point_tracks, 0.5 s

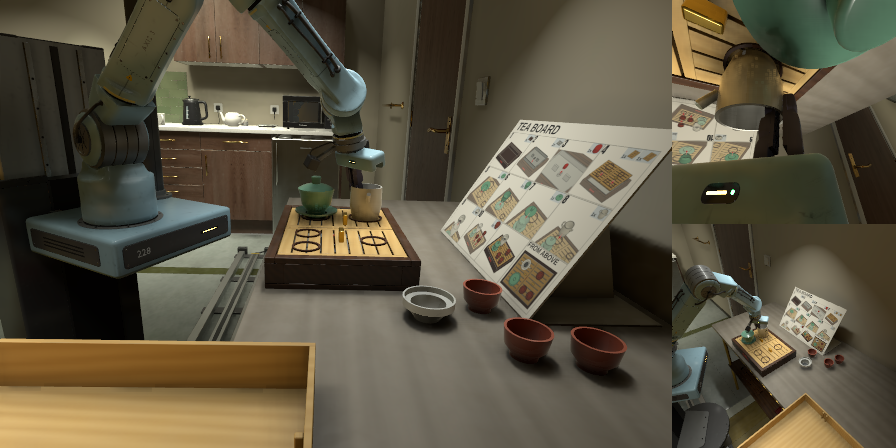R 42 -80 864, 15 87 47, -68 -26 69, 5. Base. Camera 1098, 3 -96 -28
0: (346.8, 131.9, 0.807)
1: (358.4, 187.1, 0.855)
2: (350.1, 184.9, 0.872)
base: (0.000, 0.000, 0.000)

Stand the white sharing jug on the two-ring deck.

0: (346.1, 130.8, 0.808)
1: (359.0, 186.3, 0.854)
2: (348.5, 183.5, 0.876)
